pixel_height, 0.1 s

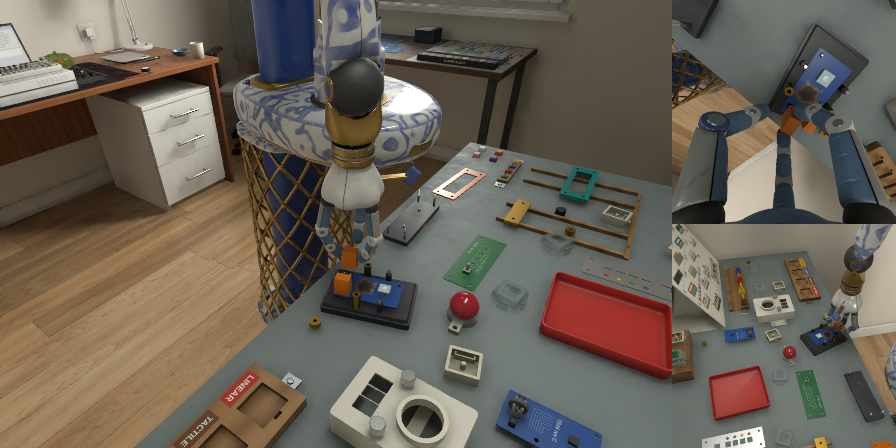R 19 399 532, -1 100 0, -32 0 -95, 31, tips 0 -27 146, 19 11 149, -18 10 149. Base. Camera 480, -1 56 83, 100 2 0

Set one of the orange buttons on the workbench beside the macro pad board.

R362238089501503500497t500500500i498499499m503499499 B500500500
